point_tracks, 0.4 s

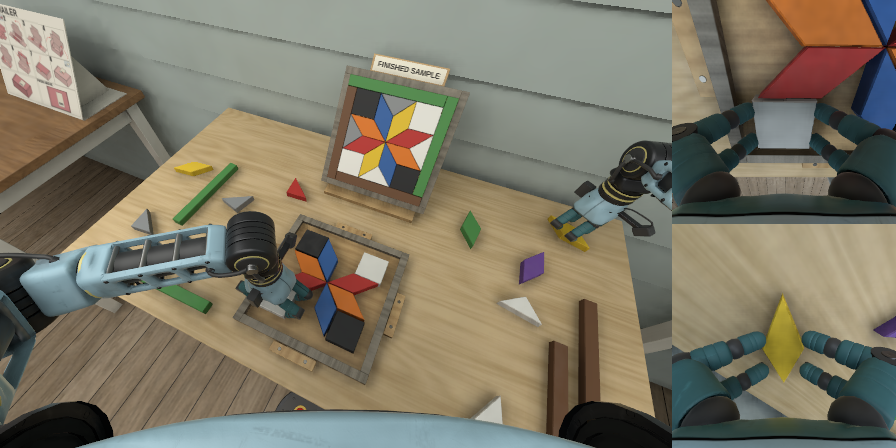R 551 19 662, 0 57 82, -90 36 -25, 30, tips 19 -23 109, 19 23 109, -19 24 109, -19 -23 109. L -115 153 564, 0 57 82, 91 33 -24, 52, tips 19 34 119, 19 -34 119, -19 -34 119, -19 34 118. Base. Head 0 55. Camera 567, 0 -57 -82
0: (607.5, 198.5, 0.563)
1: (574.3, 227.3, 0.668)
2: (559.6, 235.0, 0.655)
3: (0.019, -0.023, 0.109)
4: (0.019, 0.023, 0.109)
5: (-0.019, 0.024, 0.109)
6: (-0.019, -0.023, 0.109)
10: (265.8, 273.4, 0.465)
11: (293.7, 305.9, 0.555)
12: (262.9, 291.7, 0.572)
13: (0.019, 0.034, 0.119)
14: (0.019, -0.034, 0.119)
15: (-0.019, -0.034, 0.119)
16: (-0.019, 0.034, 0.118)
base: (0.000, 0.000, 0.000)
head: (0.000, 0.960)

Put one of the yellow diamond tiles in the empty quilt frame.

0: (605.1, 200.3, 0.568)
1: (572.5, 228.6, 0.673)
2: (558.0, 236.3, 0.660)
10: (266.2, 275.0, 0.468)
11: (290.7, 305.2, 0.560)
12: (266.4, 293.9, 0.573)
13: (0.019, 0.028, 0.117)
14: (0.019, -0.023, 0.116)
15: (-0.019, -0.024, 0.116)
16: (-0.019, 0.023, 0.115)
